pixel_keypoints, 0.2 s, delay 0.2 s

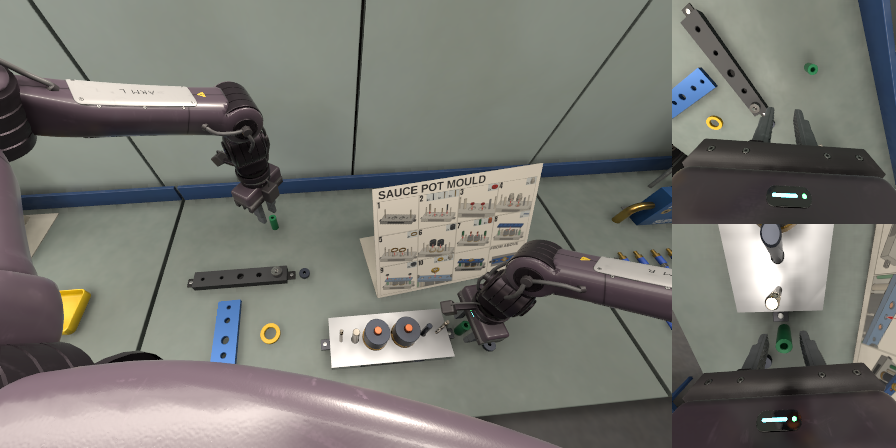R 304 243 664, 0 59 81, -14 -80 58, 44. L -171 -27 697, 0 58 81, 50 -70 50, 28. Base. Camera 1582, 0 -58 -81

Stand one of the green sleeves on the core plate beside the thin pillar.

R648627504632672504621631503 L419431500436473500424492500 B500500500
